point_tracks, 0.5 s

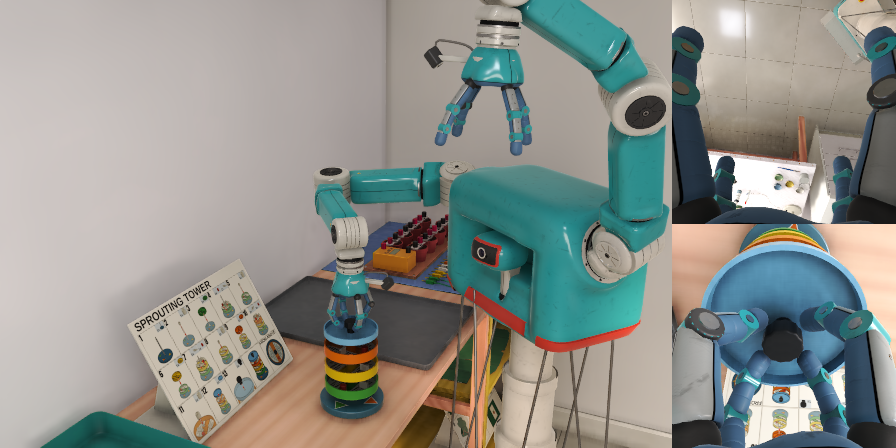R 34 221 1582, 2 95 32, -91 15 -38, 35, tips 0 -25 123, 24 0 123, 0 24 123, -25 0 123. L 213 -123 1001, -7 96 28, -39 -28 88, 126, tips 0 73 123, 73 0 123, 0 -73 123, -73 0 123. Base. Camera 916, -2 -95 -31
0: (349.2, 271.7, 1.544)
1: (360.9, 318.3, 1.593)
2: (338.8, 323.1, 1.572)
3: (0.000, -0.025, 0.123)
4: (0.024, 0.000, 0.123)
5: (0.000, 0.024, 0.123)
6: (-0.025, 0.000, 0.123)
10: (494.8, 50.9, 0.967)
11: (456.2, 128.6, 1.065)
12: (515.4, 146.4, 0.937)
13: (0.000, 0.073, 0.123)
14: (0.073, 0.000, 0.123)
15: (0.000, -0.073, 0.123)
16: (-0.073, 0.000, 0.123)
base: (0.000, 0.000, 0.000)

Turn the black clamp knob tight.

0: (349.3, 272.1, 1.545)
1: (350.6, 315.4, 1.610)
2: (349.4, 326.8, 1.557)
4: (0.026, 0.000, 0.123)
5: (0.000, 0.025, 0.123)
10: (495.1, 51.3, 0.967)
11: (456.5, 128.9, 1.065)
12: (515.7, 146.8, 0.937)
